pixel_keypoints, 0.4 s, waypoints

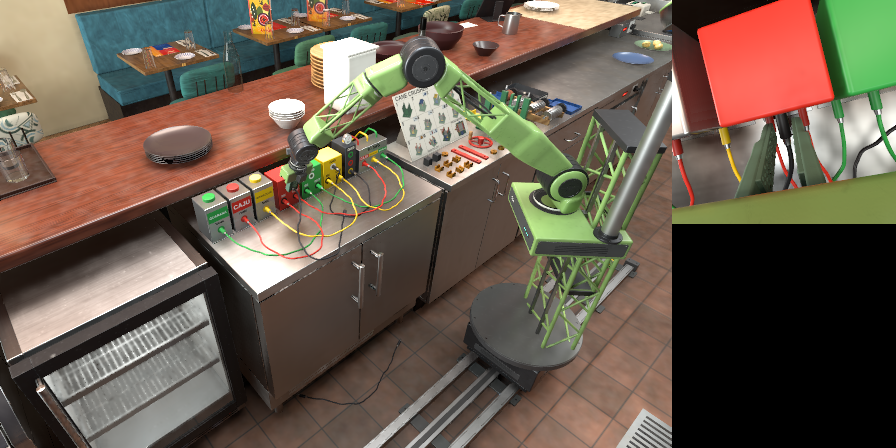R -170 -132 1724, -24 55 80, 76 -40 50, 21. Base. Camera 1913, -1 -79 -61

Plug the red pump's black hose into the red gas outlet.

R466411487456445487465439487 B500500500
